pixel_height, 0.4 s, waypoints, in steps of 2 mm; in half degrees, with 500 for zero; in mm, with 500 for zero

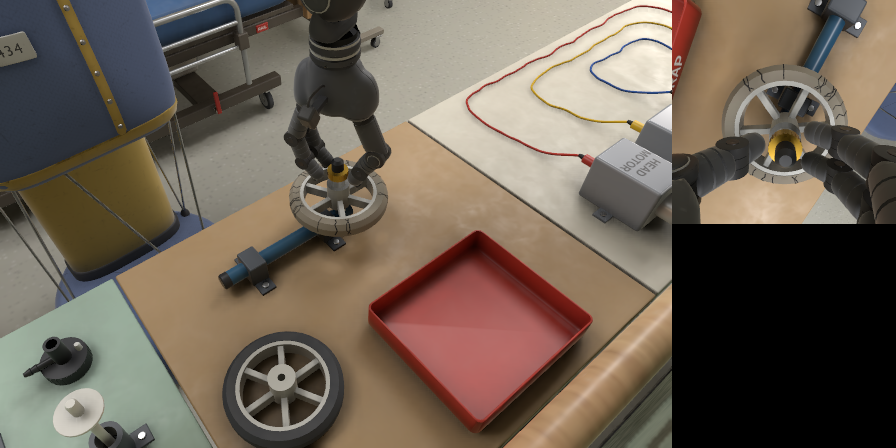R -8 499 546, 0 100 1, -88 0 48, 33, tips 0 -29 176, 15 27 178, -15 27 178. Camera 1384, -2 75 66, 100 2 0

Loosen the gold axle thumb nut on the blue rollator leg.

R337167442499595501501t500500500i500500500m500500500
